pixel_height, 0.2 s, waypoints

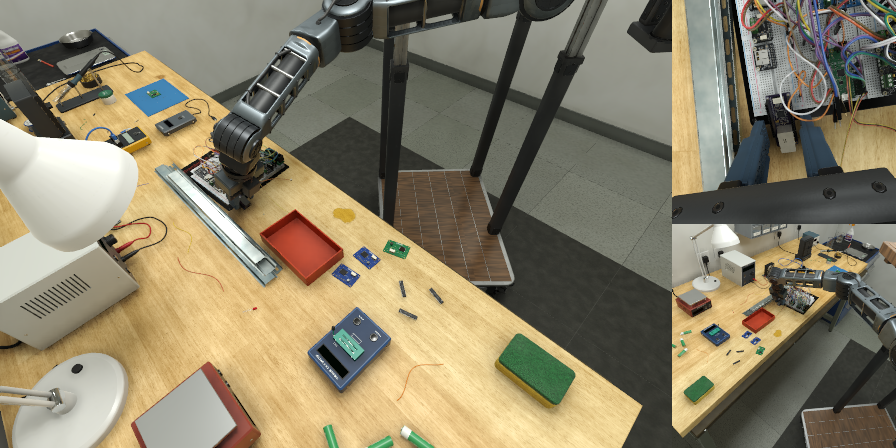R -268 579 578, -28 93 25, 65 0 76, 34. Camera 603, -5 77 64, 100 7 0

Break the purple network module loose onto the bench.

R241199018500500500500
